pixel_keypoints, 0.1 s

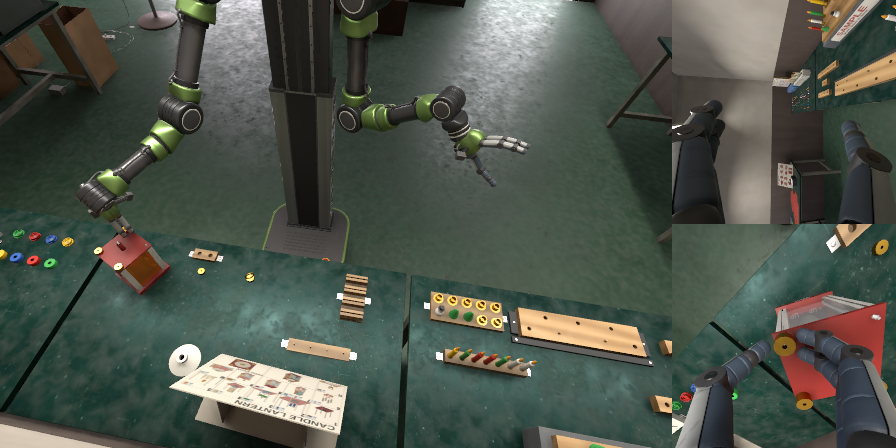R -728 13 1182, -1 58 81, 71 58 -41, 29, tips 0 -24 146, 12 22 147, -12 22 146. L 467 -159 946, 78 59 -22, -14 50 86, 126, tips 0 75 145, 12 -74 147, -12 -74 147. Base. Camera 1176, 3 -58 -81

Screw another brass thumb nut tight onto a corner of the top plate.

R270472499281503492295506507t500500500i500500500m500500500 L630377500654436500684385500 B500500500
